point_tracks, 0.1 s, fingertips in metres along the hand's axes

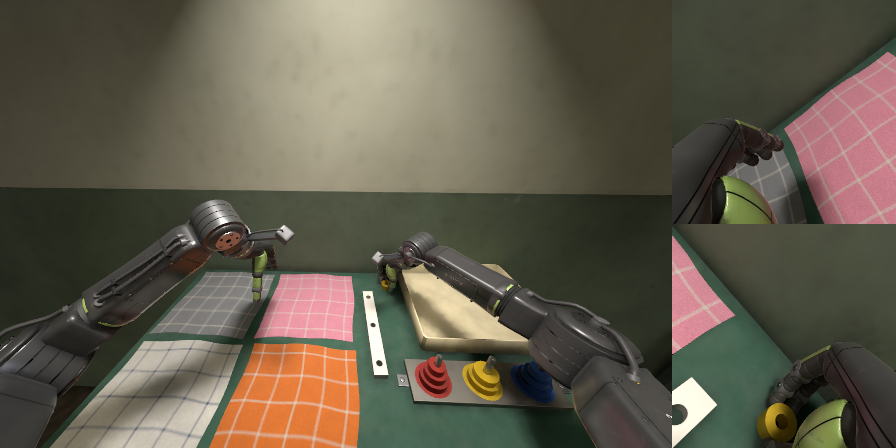R 162 192 719, -1 90 43, -26 -42 87, 24, tips 15 26 124, 24 65 126, 6 65 125, -10 42 56, -22 42 51. L -170 133 538, 0 90 43, -4 43 -90, 96, tips 15 12 123, 21 -106 124, 4 -106 125, -13 -107 122, -28 -104 102. Base. Camera 1307, 0 -90 -44
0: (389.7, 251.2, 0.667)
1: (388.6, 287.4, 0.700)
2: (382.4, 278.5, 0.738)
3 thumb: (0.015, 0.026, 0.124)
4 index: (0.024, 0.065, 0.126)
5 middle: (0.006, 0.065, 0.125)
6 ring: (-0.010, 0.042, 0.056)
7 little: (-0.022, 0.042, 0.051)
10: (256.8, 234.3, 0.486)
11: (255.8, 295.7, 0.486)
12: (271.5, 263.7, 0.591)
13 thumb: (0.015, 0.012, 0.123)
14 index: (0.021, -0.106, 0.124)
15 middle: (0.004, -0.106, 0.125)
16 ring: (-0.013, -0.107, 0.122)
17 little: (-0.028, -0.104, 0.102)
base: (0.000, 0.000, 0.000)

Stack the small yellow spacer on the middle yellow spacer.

0: (390.2, 246.3, 0.659)
1: (388.0, 281.6, 0.699)
2: (383.8, 275.8, 0.724)
3 thumb: (0.017, 0.047, 0.118)
4 index: (0.022, 0.053, 0.122)
5 middle: (0.006, 0.057, 0.122)
6 ring: (-0.011, 0.042, 0.056)
7 little: (-0.021, 0.041, 0.051)
